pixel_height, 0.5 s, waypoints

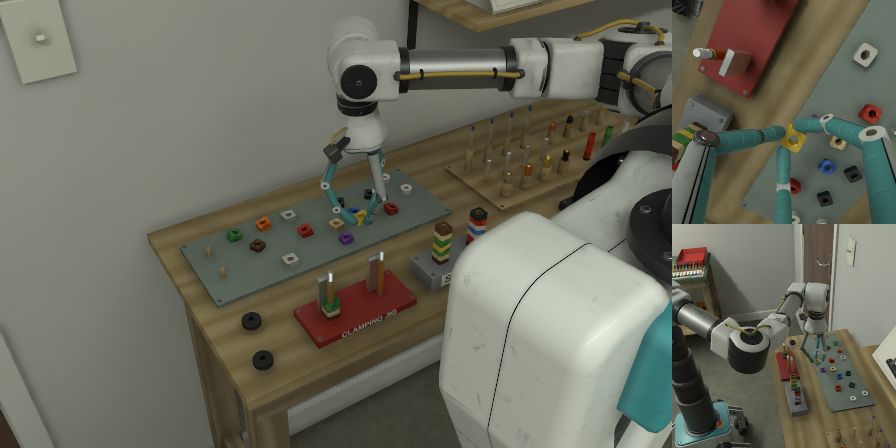R 42 672 871, 7 100 -1, -51 5 86, 16, tips 0 -5 199, 17 9 199, -16 9 199. Camera 748, -1 62 79, 100 1 0

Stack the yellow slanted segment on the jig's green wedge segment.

R341241117507500489486t500500501i497499499m503499499
